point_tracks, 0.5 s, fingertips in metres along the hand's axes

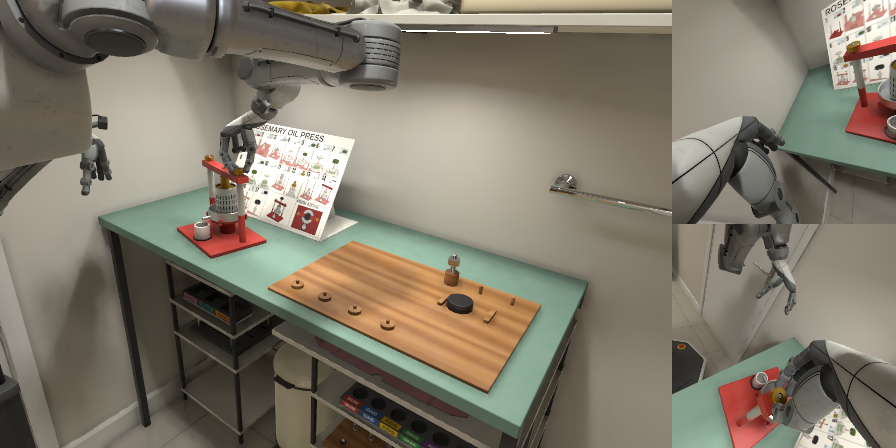R -241 -143 1109, -2 93 38, -97 -12 23, 17, tips 16 34 133, 26 69 135, 7 66 134, -11 43 68. L -580 -101 1072, -3 92 38, 17 38 -91, 104, tips 9 10 133, 25 -112 135, 6 -113 135, -11 -113 131. Base. Camera 1370, 3 -92 -38
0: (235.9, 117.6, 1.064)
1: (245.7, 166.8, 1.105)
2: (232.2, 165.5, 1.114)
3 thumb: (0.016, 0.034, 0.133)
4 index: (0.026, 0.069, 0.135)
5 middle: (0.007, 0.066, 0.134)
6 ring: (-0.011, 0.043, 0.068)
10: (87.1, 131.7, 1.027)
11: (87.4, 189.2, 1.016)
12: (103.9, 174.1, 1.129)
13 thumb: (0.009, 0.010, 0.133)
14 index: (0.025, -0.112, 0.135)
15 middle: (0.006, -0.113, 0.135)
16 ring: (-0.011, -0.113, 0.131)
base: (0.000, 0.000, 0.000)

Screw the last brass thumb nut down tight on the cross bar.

0: (235.8, 118.2, 1.062)
1: (238.5, 167.9, 1.098)
2: (237.5, 165.6, 1.117)
3 thumb: (0.016, 0.047, 0.130)
4 index: (0.025, 0.061, 0.133)
5 middle: (0.007, 0.063, 0.133)
6 ring: (-0.011, 0.044, 0.062)
10: (87.3, 131.7, 1.027)
11: (87.6, 189.1, 1.016)
12: (104.1, 174.1, 1.128)
